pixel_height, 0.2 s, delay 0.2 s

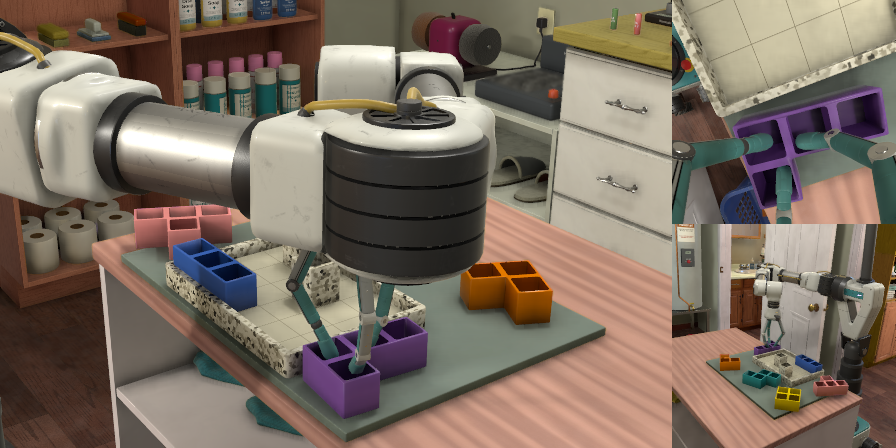R 18 552 961, 0 100 -1, 96 0 -26, 27, tips 0 -19 200, 17 10 200, -18 10 199. Camera 605, 0 39 92, 100 0 0

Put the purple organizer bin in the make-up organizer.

R352356048500500500486t500508500i493496500m506497500
